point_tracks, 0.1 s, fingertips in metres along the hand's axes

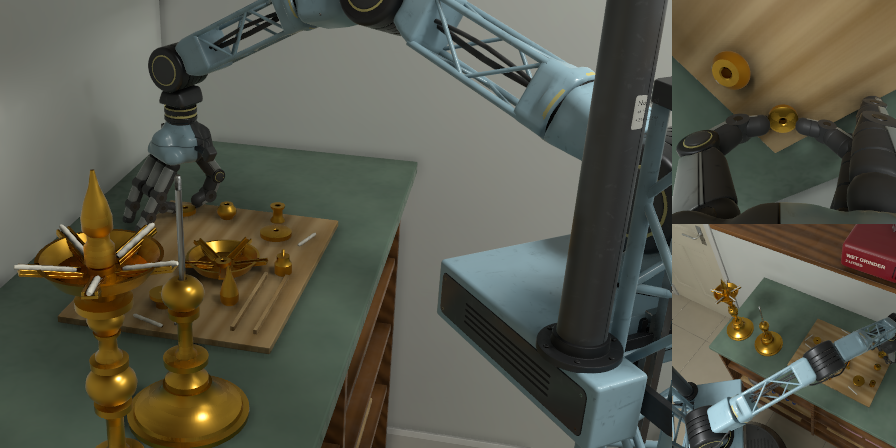R -290 -31 1761, -4 90 42, -78 24 -58, 31, tips 0 -30 158, 30 106 171, 0 25 161, -30 100 174. Base. Camera 756, 3 -90 -43
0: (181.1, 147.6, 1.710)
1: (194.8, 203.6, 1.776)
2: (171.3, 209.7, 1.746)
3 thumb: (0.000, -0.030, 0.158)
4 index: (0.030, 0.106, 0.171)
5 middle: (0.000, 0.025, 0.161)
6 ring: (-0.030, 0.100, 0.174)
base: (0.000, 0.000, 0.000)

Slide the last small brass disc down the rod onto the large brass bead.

0: (180.5, 146.3, 1.709)
1: (191.3, 203.1, 1.771)
2: (174.6, 207.6, 1.750)
3 thumb: (0.000, -0.017, 0.152)
4 index: (0.030, 0.111, 0.169)
5 middle: (0.000, 0.006, 0.152)
6 ring: (-0.030, 0.100, 0.173)
